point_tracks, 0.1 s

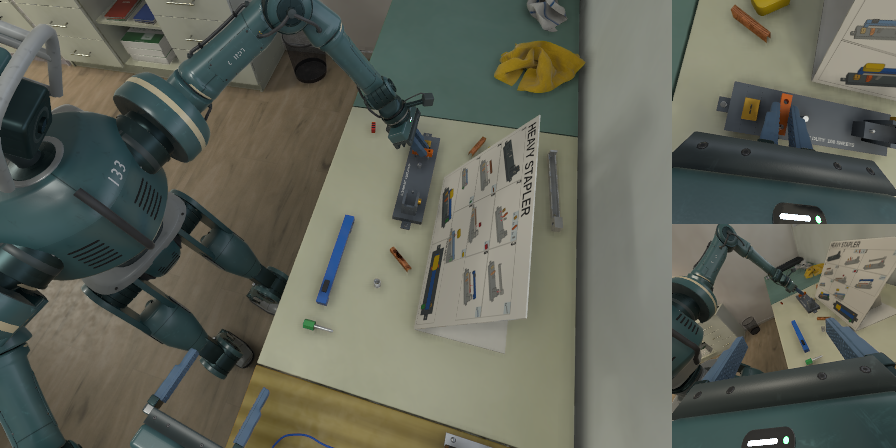R -158 221 527, 42 -71 56, 90 41 -16, 110. L 234 -202 990, 62 51 59, -30 85 -43, 13. Base. Camera 851, -11 -47 -88
0: (168.3, 467.5, 0.460)
1: (186.8, 355.6, 0.537)
2: (264.1, 398.4, 0.517)
10: (398.6, 117.8, 0.919)
11: (420.6, 152.9, 0.983)
12: (423.0, 143.6, 0.997)
base: (0.000, 0.000, 0.000)

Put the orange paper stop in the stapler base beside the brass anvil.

0: (168.4, 467.4, 0.460)
1: (186.9, 355.5, 0.537)
2: (264.2, 398.3, 0.517)
10: (398.6, 118.3, 0.920)
11: (420.7, 152.3, 0.985)
12: (422.7, 144.7, 0.997)
